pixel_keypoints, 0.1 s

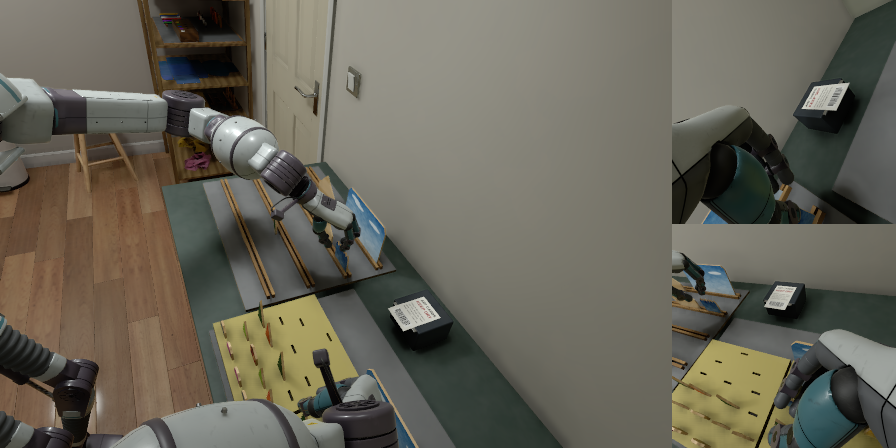R -32 296 675, -63 34 70, 74 -1 67, 19, tips 21 38 153, 30 78 154, 6 78 154. L 0 51 1080, 4 65 76, -99 -8 12, 20, tips 22 -37 154, 30 -78 154, 6 -78 154. Base. Camera 881, 9 -78 -62

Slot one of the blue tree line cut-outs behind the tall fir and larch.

R529758501472768503488758498t500500501i500500500m500500501 L507472536496517529512514540t500500500i500500500m500500500 B500500500
